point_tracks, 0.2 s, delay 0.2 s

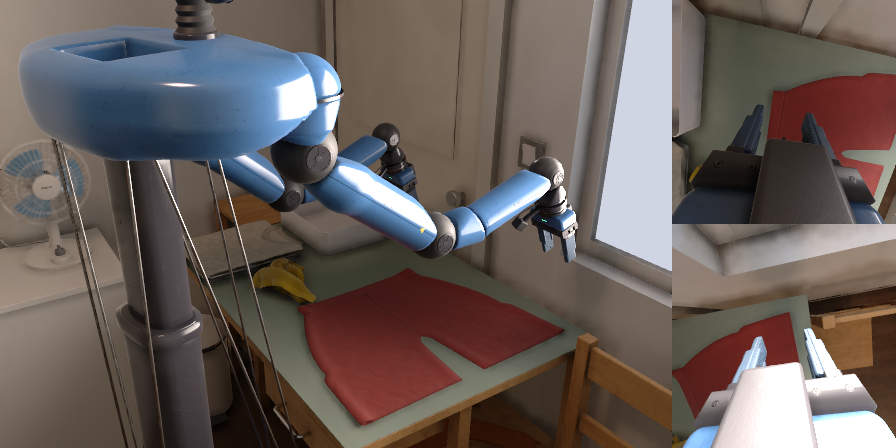R 533 63 1569, 31 78 54, 51 34 -79, 56. L 202 -56 1853, 32 78 54, 52 33 -79, 56. Base. Camera 949, -2 -91 -41
0: (550.9, 209.6, 1.504)
1: (545.4, 243.6, 1.599)
2: (570.3, 255.4, 1.539)
10: (395.3, 168.2, 1.788)
11: (414.8, 207.5, 1.823)
12: (398.6, 199.2, 1.883)
base: (0.000, 0.000, 0.000)

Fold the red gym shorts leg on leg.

0: (549.1, 225.8, 1.521)
1: (543.7, 258.4, 1.616)
2: (568.3, 270.7, 1.556)
10: (394.9, 182.0, 1.804)
11: (414.3, 220.7, 1.839)
12: (398.2, 212.0, 1.899)
